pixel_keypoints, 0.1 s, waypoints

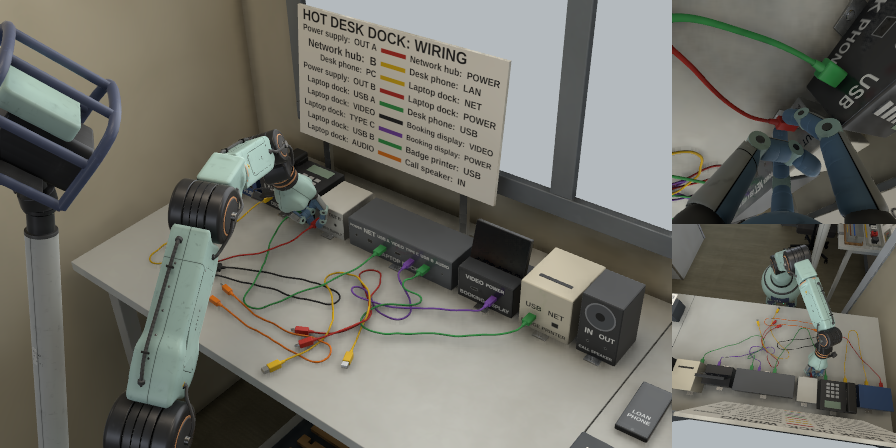R -50 -5 1972, 38 59 71, 58 -75 32, 19, tips 0 29 102, 12 0 147, -11 1 146. Base. Camera 1179, -7 -81 -58

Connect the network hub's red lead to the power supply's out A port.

R451445506473502501481486501t500500501i479500490m520502492 B500500500
